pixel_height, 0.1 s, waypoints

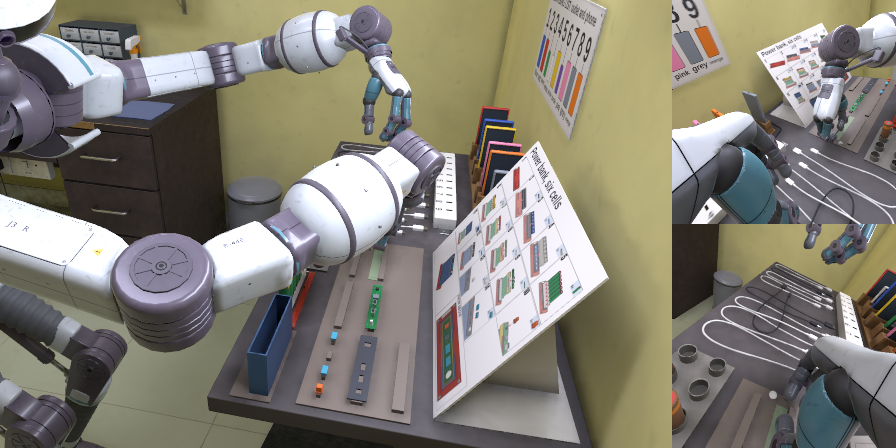R 116 560 895, -15 99 -6, 25 10 96, 8, tips 24 38 133, 26 79 136, 8 54 93. L 116 408 1155, -21 95 -22, -73 -1 68, 30, tips 21 -33 153, 30 -84 155, 6 -83 154. Base. Camera 578, 2 50 87, 100 -4 0

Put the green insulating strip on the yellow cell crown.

R378251003t500500500i500500500m500500500 L377130169500499500499t500500500i500500500m500500501 B500500500
